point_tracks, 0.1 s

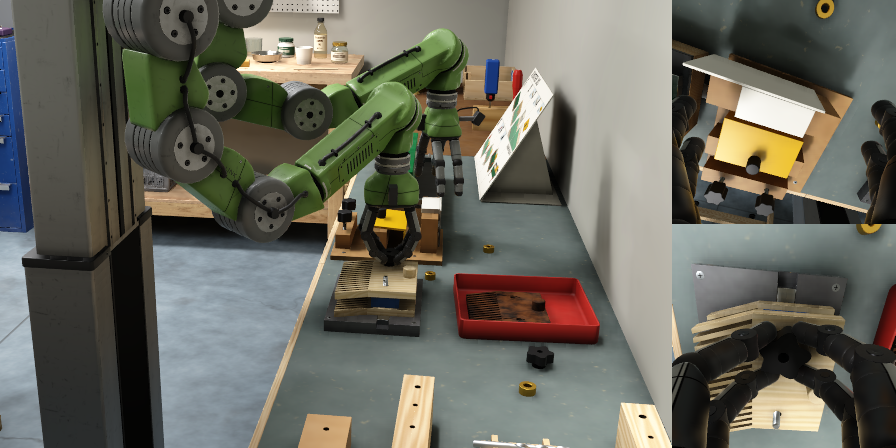R 93 51 1512, -1 95 32, 100 1 0, 10, tips 19 -13 145, 18 13 145, -18 13 146, -18 -11 145. L 205 -90 1752, -1 95 32, 20 32 -93, 126, tips 18 74 147, 18 -74 147, -18 -74 147, -18 74 147. Base. Camera 620, 1 -95 -32
0: (390.6, 185.9, 1.473)
1: (379.9, 252.1, 1.512)
2: (397.1, 252.3, 1.512)
3: (0.019, -0.013, 0.145)
4: (0.018, 0.013, 0.145)
5: (-0.018, 0.013, 0.146)
6: (-0.018, -0.011, 0.145)
10: (439.8, 119.8, 1.714)
11: (448.6, 188.7, 1.685)
12: (426.1, 169.0, 1.820)
13: (0.018, 0.074, 0.147)
14: (0.018, -0.074, 0.147)
15: (-0.018, -0.074, 0.147)
16: (-0.018, 0.074, 0.147)
base: (0.000, 0.000, 0.000)

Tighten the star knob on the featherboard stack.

0: (390.2, 185.1, 1.474)
1: (382.3, 251.4, 1.512)
2: (393.9, 251.5, 1.512)
3: (0.018, -0.013, 0.144)
4: (0.018, 0.010, 0.143)
5: (-0.018, 0.009, 0.144)
6: (-0.018, -0.008, 0.143)
10: (439.7, 119.8, 1.714)
11: (448.5, 188.6, 1.685)
12: (426.0, 169.0, 1.821)
